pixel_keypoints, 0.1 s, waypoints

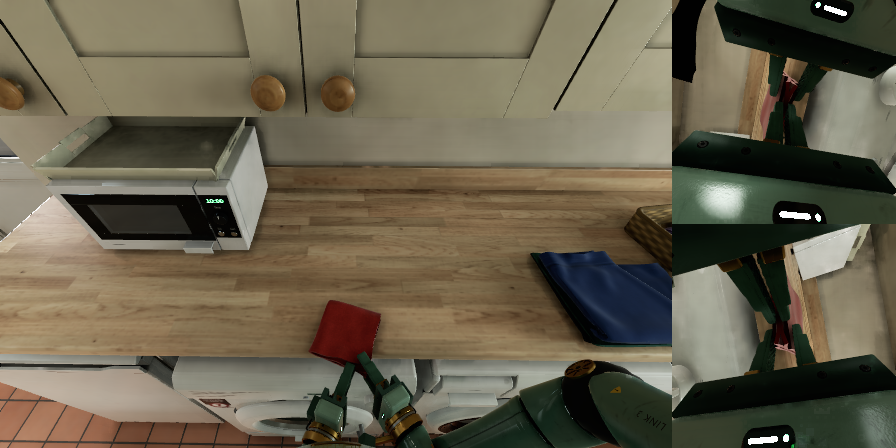R 61 309 622, -48 -50 72, -1 -82 -57, 24. L 28 319 608, 39 -52 76, 0 83 56, 4. Base. Head 0 46. Camera 1583, 0 -70 -72

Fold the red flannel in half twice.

R560784499526711497527698504 L490802505513717502513710508 B500500500 E500501
